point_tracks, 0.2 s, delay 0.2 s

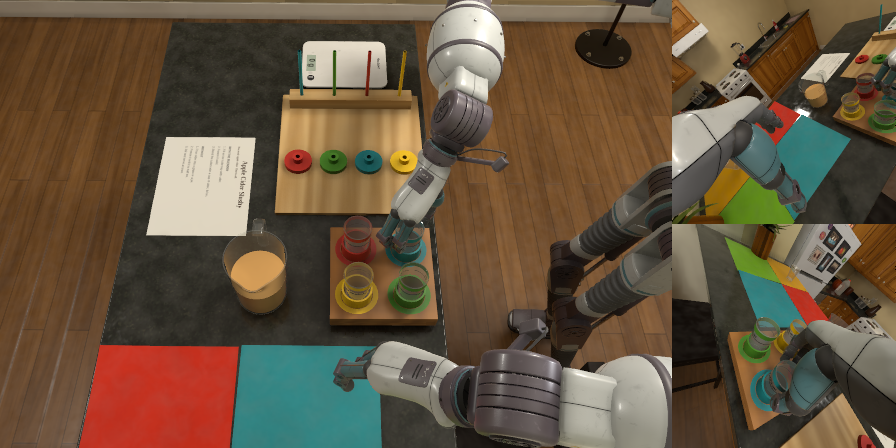R 147 15 1199, -2 53 84, -71 59 -39, 59, tips 20 18 153, 30 97 155, 5 97 155. L 88 235 835, 0 53 84, 90 36 -23, 119, tips 21 14 152, 30 -130 154, 6 -130 154. Base. Camera 1125, 1 -54 -84
0: (418.1, 195.6, 1.097)
1: (422.7, 218.8, 1.214)
2: (396.3, 242.3, 1.183)
3: (0.020, 0.018, 0.153)
4: (0.030, 0.097, 0.155)
5: (0.005, 0.097, 0.155)
10: (407.6, 364.4, 0.733)
11: (446.4, 415.9, 0.819)
12: (352.7, 372.7, 0.851)
13: (0.021, 0.014, 0.152)
14: (0.030, -0.130, 0.154)
15: (0.006, -0.130, 0.154)
base: (0.000, 0.000, 0.000)

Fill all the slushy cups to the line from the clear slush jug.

0: (419.0, 191.4, 1.086)
1: (425.0, 213.9, 1.205)
2: (395.3, 240.3, 1.170)
3: (0.021, 0.012, 0.153)
4: (0.029, 0.103, 0.155)
5: (0.005, 0.103, 0.155)
